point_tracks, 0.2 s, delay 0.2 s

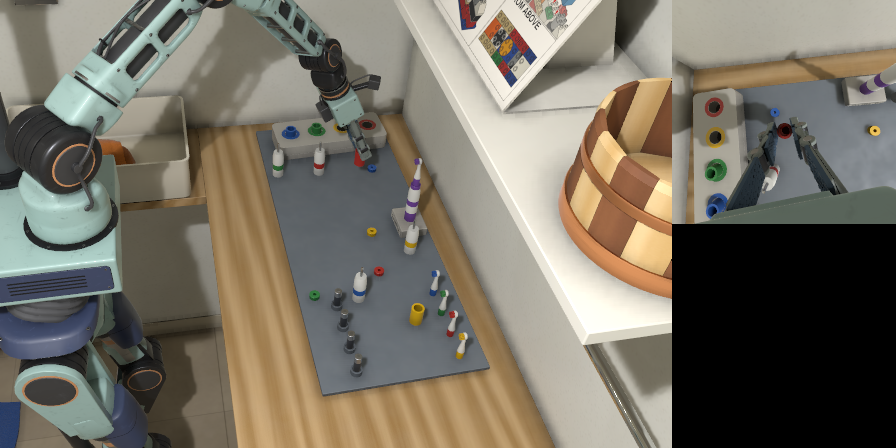R 56 -174 1675, 31 58 75, 39 65 -66, 24. Base. Camera 1132, 6 -72 -69
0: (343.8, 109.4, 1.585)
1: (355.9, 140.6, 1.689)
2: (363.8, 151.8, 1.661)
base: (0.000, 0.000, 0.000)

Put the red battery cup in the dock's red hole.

0: (351.8, 82.0, 1.633)
1: (360.0, 112.2, 1.741)
2: (369.8, 120.4, 1.720)
